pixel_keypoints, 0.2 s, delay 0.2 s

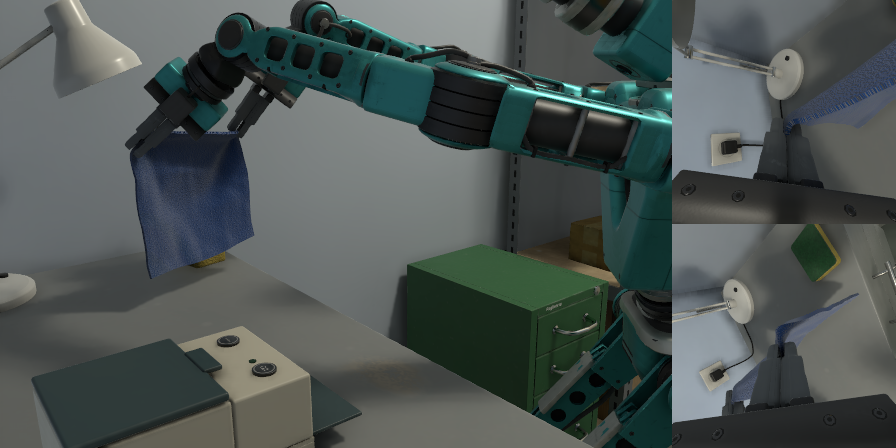R -158 -156 1023, -59 80 9, 77 53 36, 4. L -271 -111 877, -75 57 34, 66 70 27, 5. Camera 1161, -3 -96 -26

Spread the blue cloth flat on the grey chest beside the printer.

R449275499400362500410372498 L367310499314401498303386500
